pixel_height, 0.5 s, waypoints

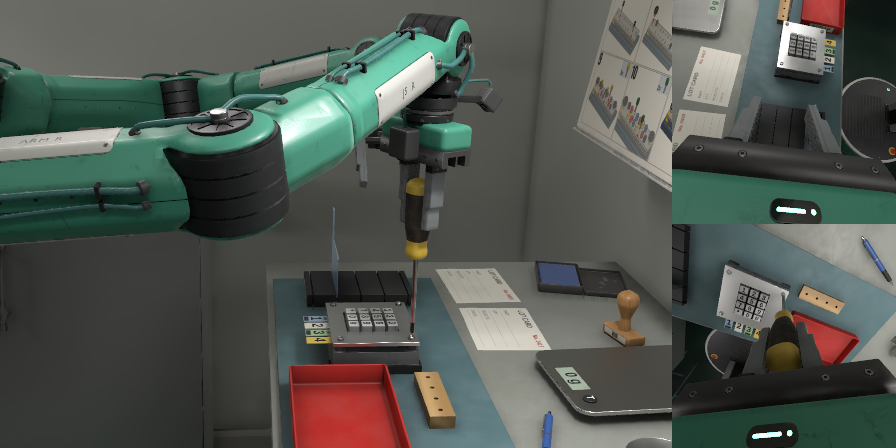R 112 339 1082, -2 100 -2, 61 -1 -79, 29. L 83 362 1343, 6 72 -70, -100 0 -8, 52. Base. Camera 559, 1 31 95, 100 -3 0

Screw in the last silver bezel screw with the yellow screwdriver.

R419215219500363501490 L383177197
